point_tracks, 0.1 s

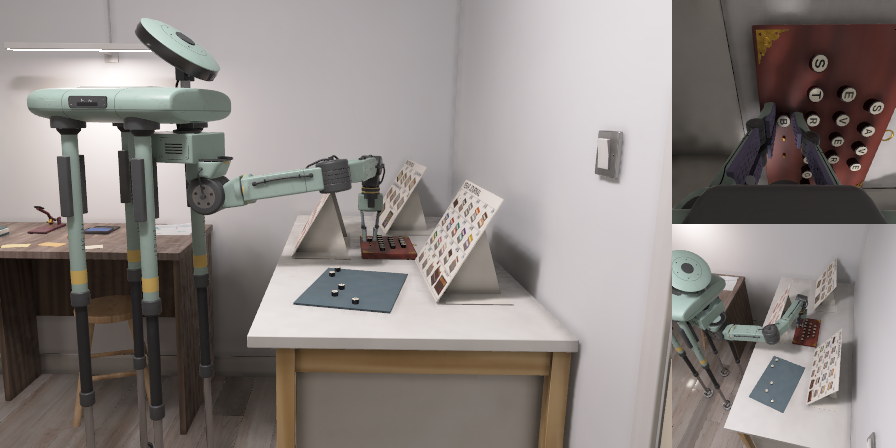R 118 41 2028, -1 98 18, 100 2 -3, 21. Base. Camera 462, 1 -98 -19
0: (369.5, 200.8, 2.006)
1: (362.8, 234.7, 2.029)
2: (374.6, 234.9, 2.028)
base: (0.000, 0.000, 0.000)

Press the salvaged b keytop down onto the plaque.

0: (369.5, 198.1, 2.005)
1: (361.5, 232.1, 2.027)
2: (376.2, 232.3, 2.026)
